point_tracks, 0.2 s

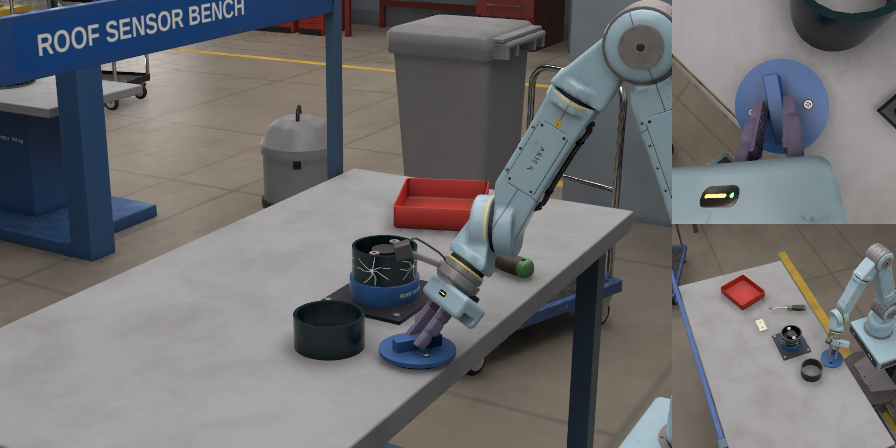R 114 157 1595, -60 80 2, -36 -29 89, 19. Camera 681, -1 -95 -31
0: (465.7, 265.5, 1.592)
1: (420.8, 338.2, 1.577)
2: (409.2, 327.7, 1.612)

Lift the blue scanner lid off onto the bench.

0: (465.7, 265.5, 1.592)
1: (422.5, 339.7, 1.573)
2: (407.7, 326.3, 1.617)
